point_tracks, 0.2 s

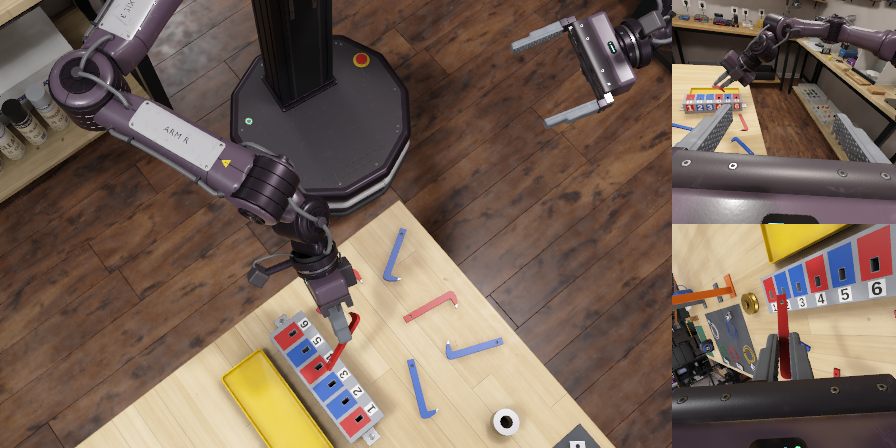R 9 164 1106, 28 83 48, -30 -40 87, 11. L 283 -199 1023, -93 36 10, -34 -92 20, 110. Camera 2108, 0 -31 -95
0: (317.8, 266.9, 1.049)
1: (343.7, 335.4, 1.093)
2: (337.5, 324.8, 1.119)
10: (616.9, 49.7, 1.011)
11: (517.1, 42.5, 1.036)
12: (553.2, 123.3, 1.010)

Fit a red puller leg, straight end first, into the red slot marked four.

0: (310.6, 270.4, 1.045)
1: (336.4, 337.1, 1.093)
2: (334.3, 329.4, 1.111)
10: (616.9, 49.5, 1.011)
11: (517.1, 42.3, 1.037)
12: (553.3, 123.2, 1.010)
